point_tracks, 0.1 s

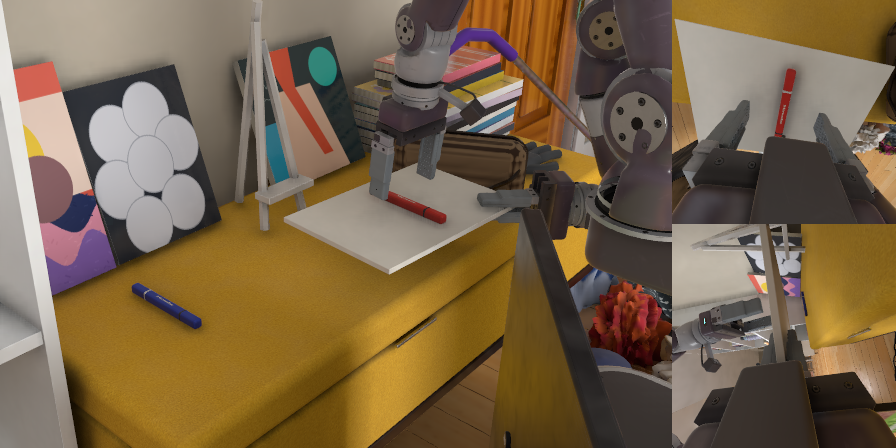R 223 -26 1189, -99 2 -10, -3 89 46, 12. L 97 -66 1154, -9 85 52, 71 -31 63, 94. Camera 612, 2 -89 -46
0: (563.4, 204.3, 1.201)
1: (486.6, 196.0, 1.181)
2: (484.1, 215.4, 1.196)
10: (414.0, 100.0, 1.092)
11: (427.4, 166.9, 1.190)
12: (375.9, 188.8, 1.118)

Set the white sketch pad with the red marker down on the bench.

0: (563.4, 204.5, 1.201)
1: (486.3, 199.2, 1.184)
2: (484.6, 211.4, 1.193)
10: (414.9, 89.2, 1.085)
11: (428.4, 157.4, 1.183)
12: (376.7, 178.8, 1.111)
